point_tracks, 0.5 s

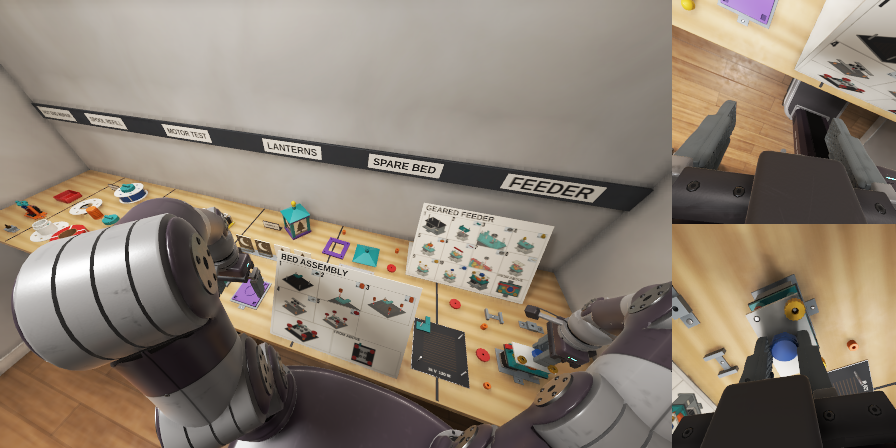R 558 354 609, 1 73 68, -50 59 -63, 28. L -245 166 573, 0 72 69, 100 6 -6, 94. Base. Camera 1586, 0 -73 -69
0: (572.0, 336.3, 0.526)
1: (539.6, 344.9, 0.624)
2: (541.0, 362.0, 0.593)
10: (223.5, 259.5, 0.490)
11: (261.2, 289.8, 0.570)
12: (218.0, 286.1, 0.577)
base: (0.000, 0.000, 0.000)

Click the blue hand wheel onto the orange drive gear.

0: (570.5, 337.3, 0.529)
1: (538.7, 347.4, 0.624)
2: (539.7, 360.9, 0.599)
10: (223.5, 259.5, 0.490)
11: (261.3, 289.7, 0.570)
12: (218.0, 286.1, 0.577)
